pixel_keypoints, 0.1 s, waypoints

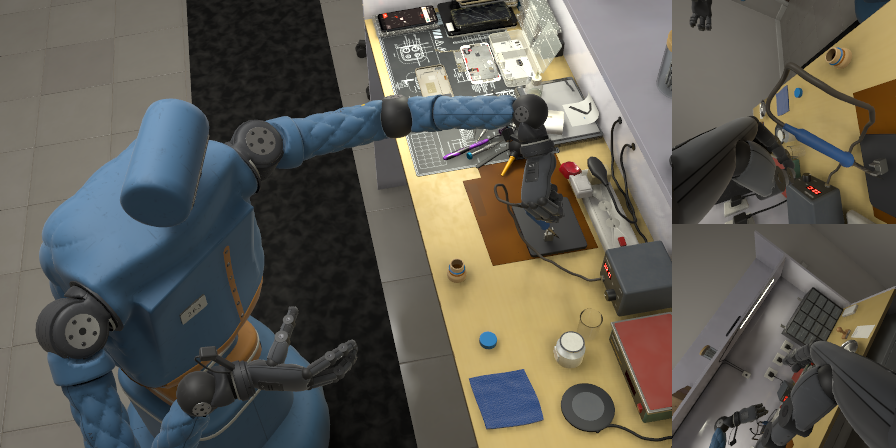R -26 178 1391, 58 -70 41, 81 47 -34, 96, tips 17 -13 122, 29 106 124, 6 107 125, -18 107 121. L 448 -16 1703, 67 63 40, 50 -78 39, 0, tips 19 -39 122, 24 -49 123, 6 -45 63, -14 -43 56. Camera 1527, -9 -62 -78

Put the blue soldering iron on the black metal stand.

R440744500 L682419518719472515714484516t500488496i499510495m500500500r500500500
